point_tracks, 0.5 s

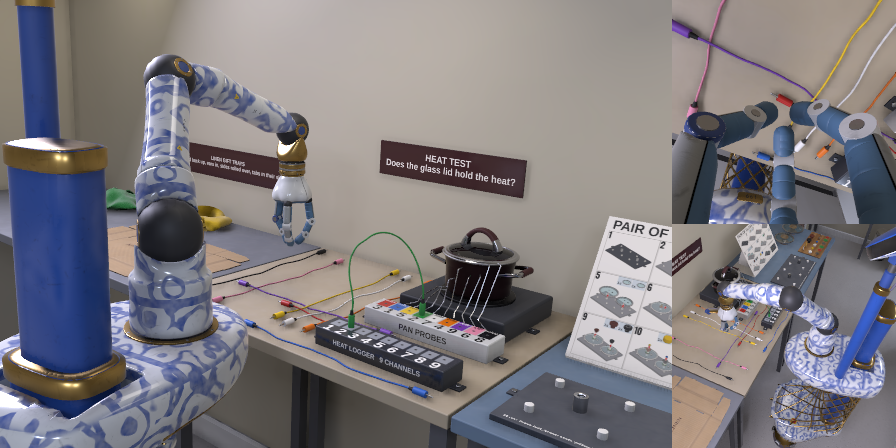R -101 34 1671, -2 97 23, 76 16 -63, 13, tips 0 -14 146, 12 7 146, -13 7 146. Base. Camera 590, 4 -97 -24
0: (291.2, 186.3, 1.644)
1: (286.0, 236.3, 1.682)
2: (296.2, 238.8, 1.661)
3: (0.000, -0.014, 0.146)
4: (0.012, 0.007, 0.146)
5: (-0.013, 0.007, 0.146)
base: (0.000, 0.000, 0.000)

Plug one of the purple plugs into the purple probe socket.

0: (254.7, 208.6, 1.715)
1: (250.6, 256.3, 1.752)
2: (259.9, 258.8, 1.732)
3: (0.000, -0.015, 0.146)
5: (-0.012, 0.007, 0.146)
